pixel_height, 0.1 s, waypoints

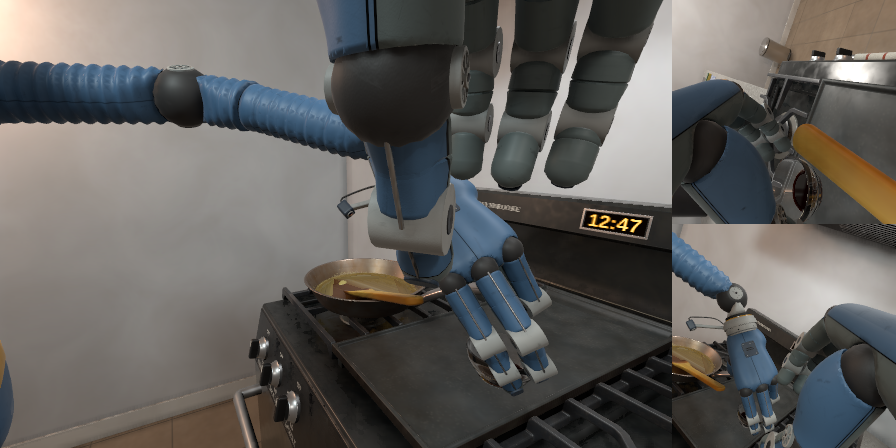R 68 19 193, 13 89 44, 55 -44 71, 70, tips 27 27 198, 37 123 200, 7 123 200, -22 124 194. L 200 240 410, 48 88 -1, 1 0 100, 100, tips 27 -12 198, 42 -138 200, 11 -138 199, -18 -65 106. Camera 325, 0 20 98, 100 2 0

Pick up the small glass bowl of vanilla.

R457186306500500500499t500500500i500500500m500500500r500500500 L501349068500499499501t500501500i500501500m500499500r501500500
